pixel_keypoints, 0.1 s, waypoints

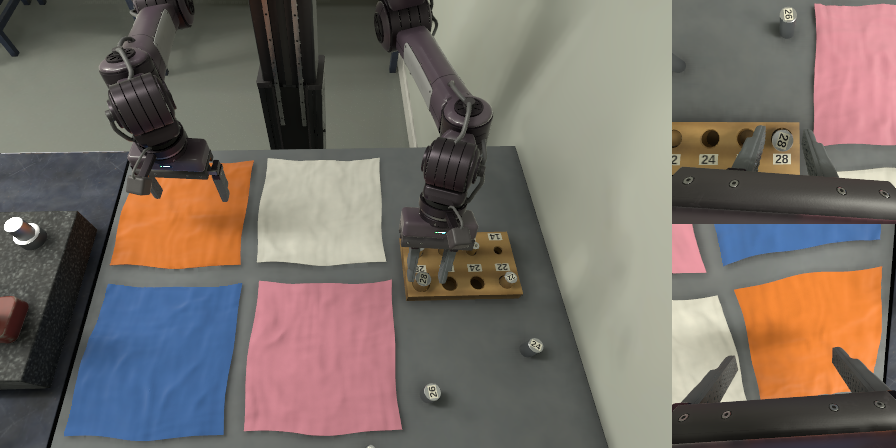R -257 -56 721, -1 49 87, -100 -5 2, 110. L 155 85 696, -3 81 58, -100 -5 1, 42. Base. Camera 1626, 1 -49 -87

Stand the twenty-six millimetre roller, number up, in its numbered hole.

R331385500 L609544436575627442614630441 B499500500
